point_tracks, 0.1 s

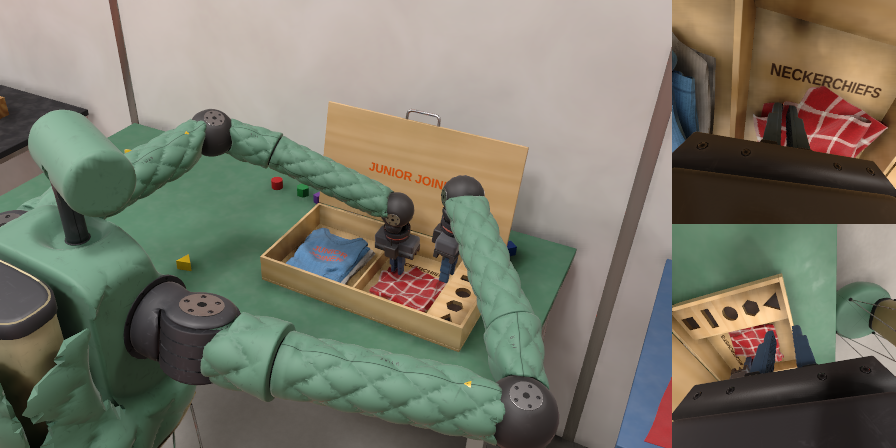R 251 110 1547, -6 81 59, -50 48 -72, 24. L 167 121 1862, 7 75 65, 86 28 -42, 8. Base. Camera 1172, 0 -83 -56
0: (454.9, 229.3, 1.477)
1: (450.0, 266.7, 1.563)
2: (442.5, 277.2, 1.531)
10: (396.2, 234.7, 1.784)
11: (401.3, 269.2, 1.856)
12: (391.9, 266.0, 1.868)
base: (0.000, 0.000, 0.000)

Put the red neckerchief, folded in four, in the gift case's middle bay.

0: (454.9, 229.2, 1.477)
1: (450.0, 266.7, 1.563)
2: (442.4, 277.1, 1.531)
10: (396.1, 234.6, 1.784)
11: (400.7, 269.0, 1.857)
12: (392.3, 266.1, 1.867)
